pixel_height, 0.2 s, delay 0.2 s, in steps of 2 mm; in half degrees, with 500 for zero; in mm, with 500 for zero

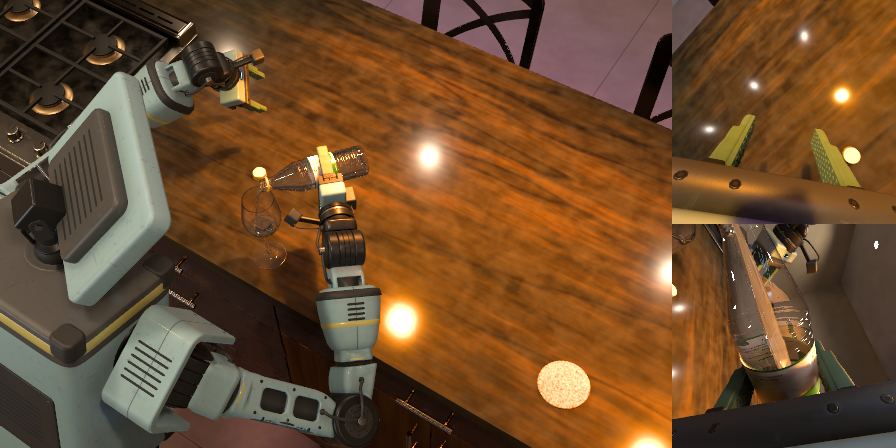R -112 1454 1148, -19 1 98, 5 -100 2, 59. L -258 1513 1400, 42 83 37, 5 39 -92, 66. Camera 2600, -5 82 57, 100 6 0

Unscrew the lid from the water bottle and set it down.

R322162574501500498494 L258091544
